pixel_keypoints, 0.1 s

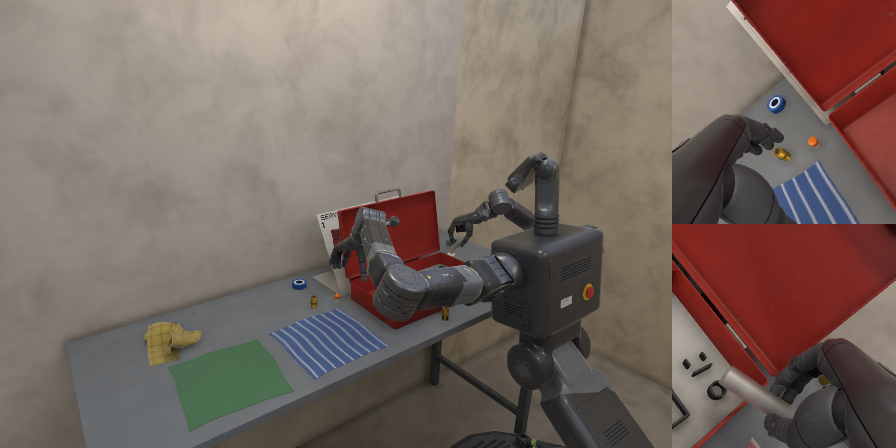R 464 68 1732, -12 90 41, -82 -32 47, 15, tips 16 31 125, 24 61 125, 7 61 125, -10 43 56, -22 42 51. L 52 144 1401, 1 94 34, 54 28 -80, 96, tips 15 12 123, 21 -106 124, 4 -106 125, -13 -107 122, -28 -104 102. Base. Camera 782, -1 -94 -34

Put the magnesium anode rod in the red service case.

R620487483616532486612529483t502524491i498489496m498490496r500500500l501499501 L516514500 B500500500
